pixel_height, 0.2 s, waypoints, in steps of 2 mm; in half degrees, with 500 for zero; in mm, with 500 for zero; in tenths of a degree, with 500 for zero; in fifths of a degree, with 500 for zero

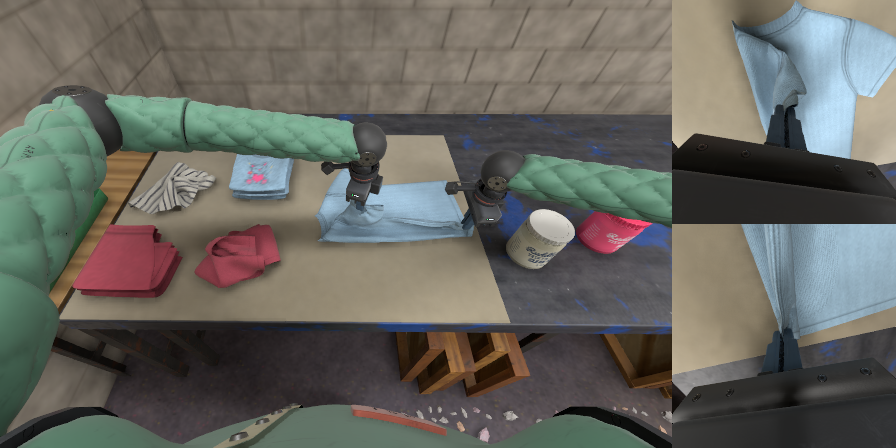R 356 635 495, 0 100 10, -3 -10 100, 3. L 65 586 523, 2 99 10, 36 -10 93, 3. Base. Head 0 52. Camera 1518, 0 79 61, 100 0 0

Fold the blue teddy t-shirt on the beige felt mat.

R467228444502501500503 L359212470502493499503 B500500500
